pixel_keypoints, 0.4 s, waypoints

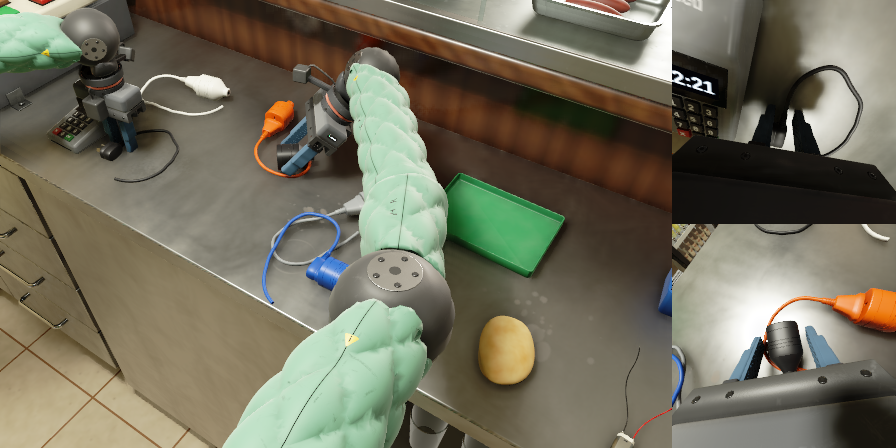R -82 -120 1048, -67 55 50, -8 -72 68, 58. L -390 -151 1092, 0 69 72, 90 32 -31, 25. Camera 698, 0 -69 -72

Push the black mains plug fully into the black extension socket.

R498331501453411509452382492 L270292500292378504284374497
